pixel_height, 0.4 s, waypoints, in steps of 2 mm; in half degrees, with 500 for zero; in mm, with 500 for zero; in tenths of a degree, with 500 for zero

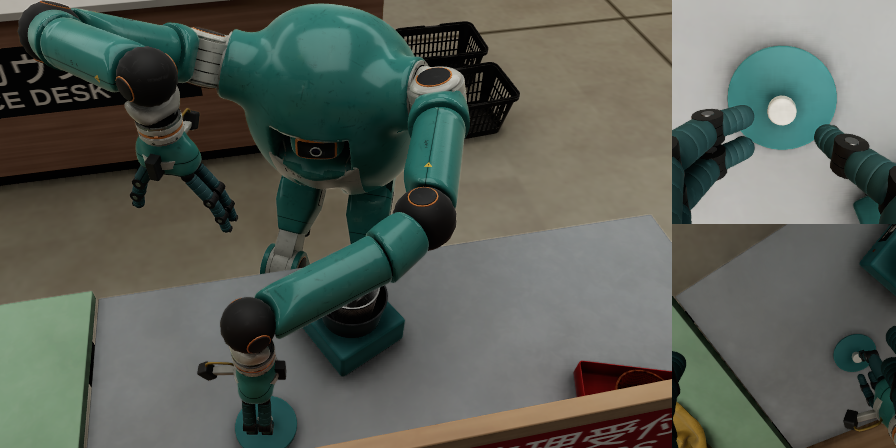R -230 666 632, 0 100 0, 96 0 -27, 126, tips 0 -75 146, 12 74 147, -12 74 147. L -114 909 432, 0 100 0, 2 0 100, 39, tips 0 29 146, 12 -27 147, -12 -27 147. Base. Camera 1696, 0 74 67, 100 0 0

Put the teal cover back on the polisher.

R182208515 L263411384500500500499t500500500i500500500m500500500 B500500500
